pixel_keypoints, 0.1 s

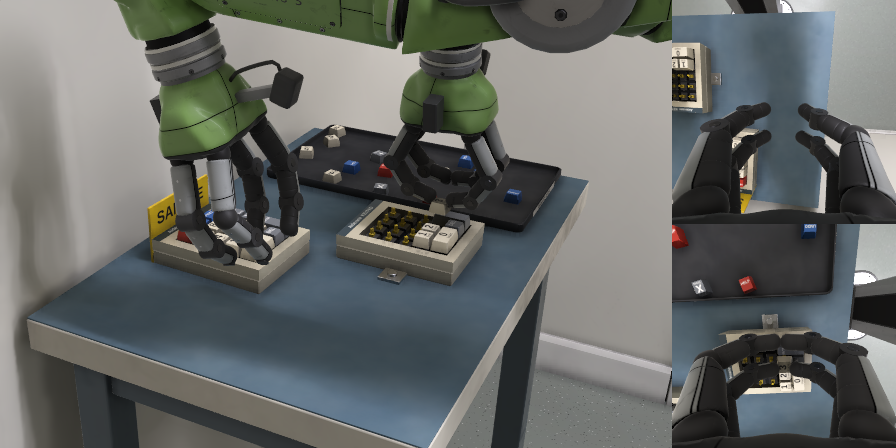R 118 -29 957, 5 83 56, 89 22 -40, 0, tips 18 -10 128, 18 5 127, -18 13 131, -18 -13 131. L -68 10 769, 30 87 39, -42 49 -77, 30, tips 18 23 146, 18 -23 147, -18 -23 147, -18 23 147. Base. Camera 452, 2 -90 -44

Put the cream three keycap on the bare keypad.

R612312498599463497617469498t500501500i500499499m500491495r500509495 L370322500408535502433496498t500500500i500500500m500500500r500500500 B500500500
